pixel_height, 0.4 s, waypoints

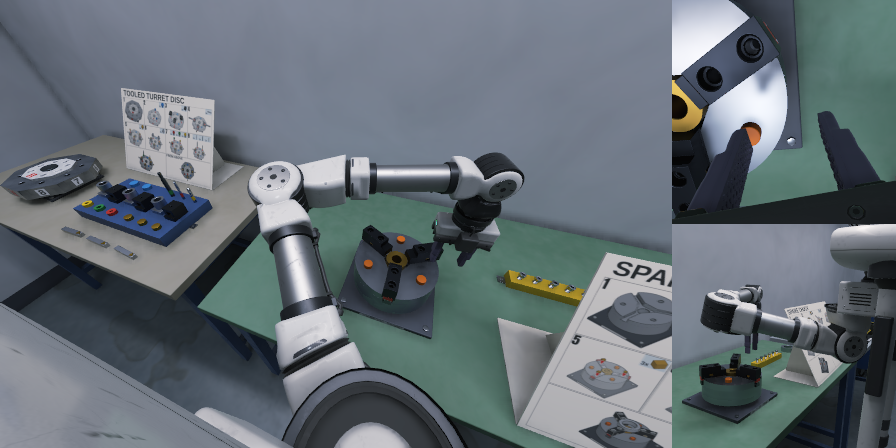R 265 430 327, 0 100 0, 98 0 -21, 52. Base. Camera 613, 0 70 72, 100 0 0

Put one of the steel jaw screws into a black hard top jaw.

R495257146500481499500 B500500500
